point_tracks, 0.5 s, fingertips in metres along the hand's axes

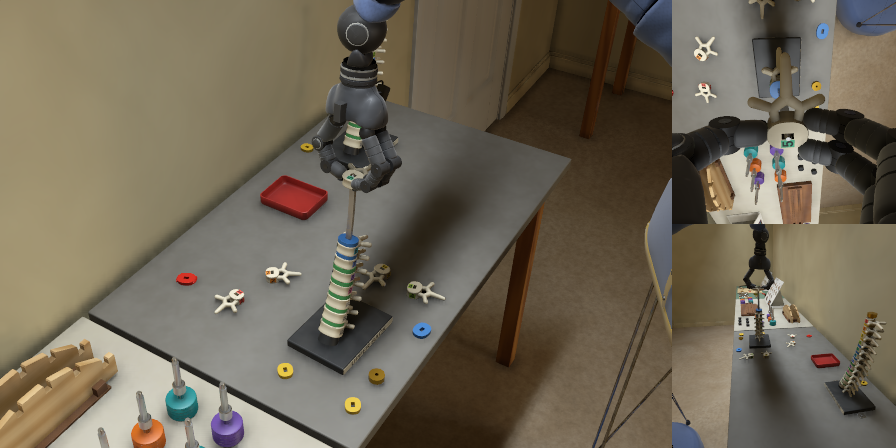R 26 -71 1441, -5 88 48, 76 35 -55, 27, tips 0 -25 158, 15 26 160, -15 24 159. Base. Camera 1183, 0 -78 -62
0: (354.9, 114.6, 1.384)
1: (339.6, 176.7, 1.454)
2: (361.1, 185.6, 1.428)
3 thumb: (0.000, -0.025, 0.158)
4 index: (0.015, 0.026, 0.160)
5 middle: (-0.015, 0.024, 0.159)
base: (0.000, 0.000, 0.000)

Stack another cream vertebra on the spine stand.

0: (357.2, 145.5, 1.433)
1: (341.2, 208.5, 1.487)
2: (355.6, 214.4, 1.469)
3 thumb: (0.000, -0.021, 0.157)
4 index: (0.015, 0.020, 0.158)
5 middle: (-0.015, 0.021, 0.158)
